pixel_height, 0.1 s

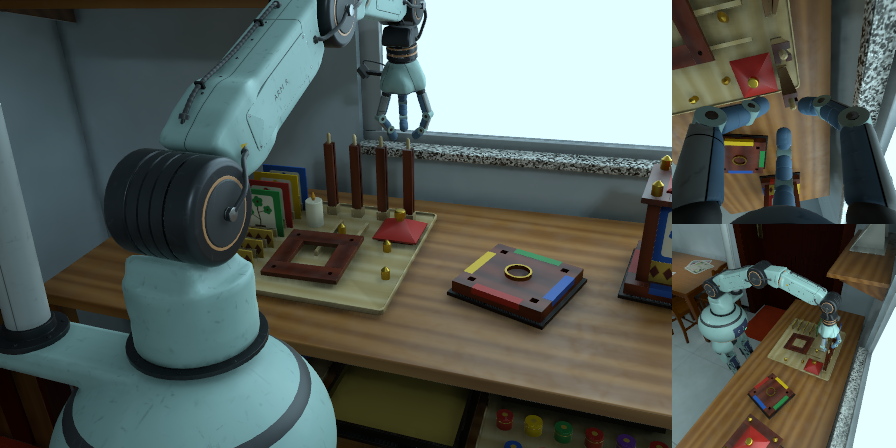R 114 438 1290, 2 100 9, 89 -6 46, 35, tips 0 -26 147, 22 12 146, -22 12 146. Base. Camera 660, -3 45 89, 100 6 0

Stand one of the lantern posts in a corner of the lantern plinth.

R406131215500507500501t500500500i500500500m500500500 B500500500
